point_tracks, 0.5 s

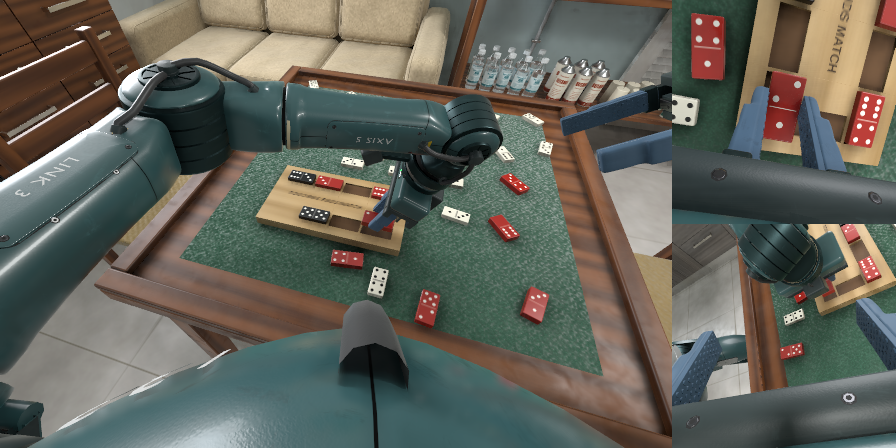R 260 -87 306, -84 23 49, 33 -50 80, 110. L 73 -13 513, -36 44 82, 29 -79 55, 26. Base. Head 5 50. Camera 442, 0 -64 -77
0: (775.0, 82.7, 0.247)
1: (618.5, 158.0, 0.254)
2: (571.7, 121.7, 0.358)
10: (420.0, 175.0, 0.414)
11: (381.0, 205.0, 0.526)
12: (375.3, 225.8, 0.501)
base: (0.000, 0.000, 0.000)
head: (0.087, 0.877)

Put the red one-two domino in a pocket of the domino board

10: (417.3, 184.7, 0.424)
11: (379.4, 213.6, 0.533)
12: (374.9, 230.0, 0.514)
head: (0.084, 0.874)
